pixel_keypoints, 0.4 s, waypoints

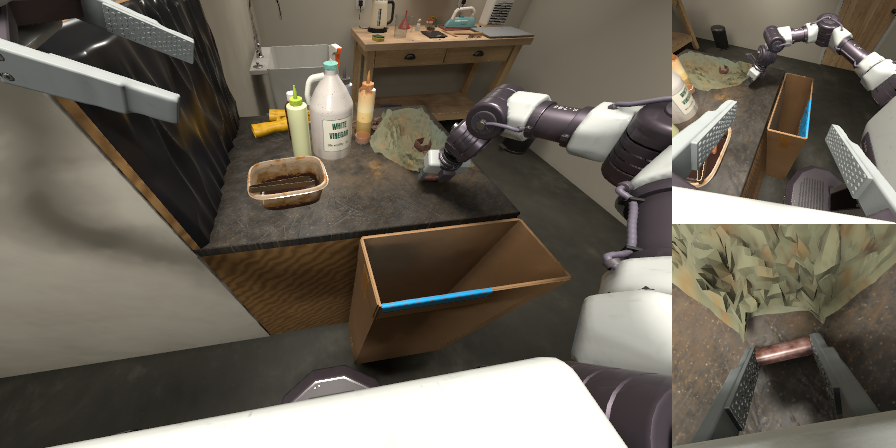R 305 -148 726, 2 20 98, 100 3 -3, 56. L -153 -143 209, 85 9 52, 23 82 -53, 104. Camera 479, 0 -63 -77

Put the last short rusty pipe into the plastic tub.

R611403496587429496598430497 L127153501324326501345232500
